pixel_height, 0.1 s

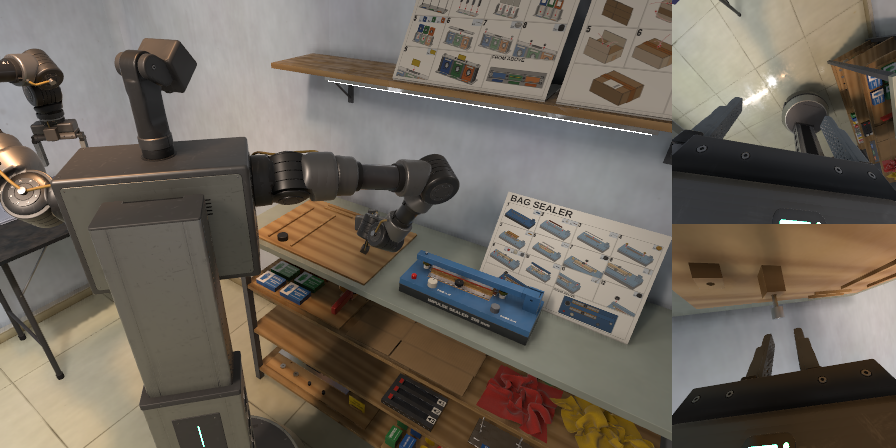R 126 765 1291, 10 41 91, -99 0 12, 29. L -828 506 1222, 0 100 0, 98 0 19, 110. Base. Camera 864, 0 52 86, 100 1 0

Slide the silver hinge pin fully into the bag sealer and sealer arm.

R372220095 L066159358 B500500500
